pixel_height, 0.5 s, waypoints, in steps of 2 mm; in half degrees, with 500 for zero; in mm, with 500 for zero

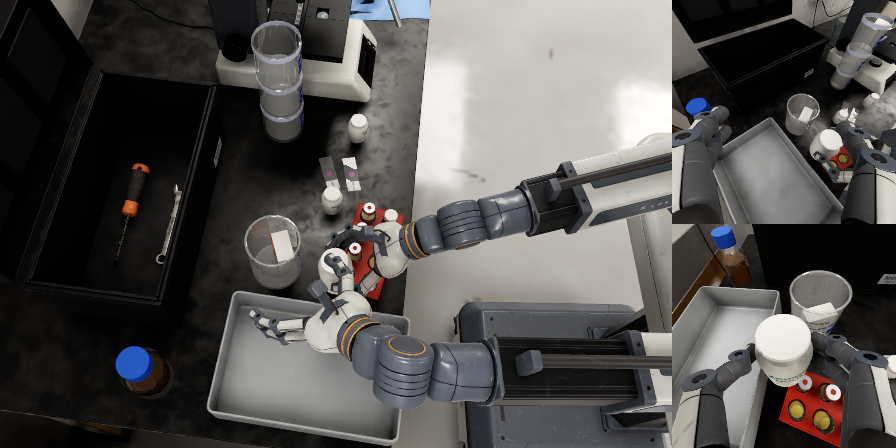R 31 1021 375, -76 65 -5, -4 3 100, 53, tips 0 -35 145, 12 35 146, -12 34 146. L -33 865 281, -53 61 59, 75 0 67, 120, tips 0 69 146, 12 -68 147, -12 -68 147. Camera 2033, 3 91 41, 100 -3 0

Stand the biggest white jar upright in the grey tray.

R322331502503515509485t500514498i500489498m500489498 L296289584500500500499t500500500i500500500m500501500
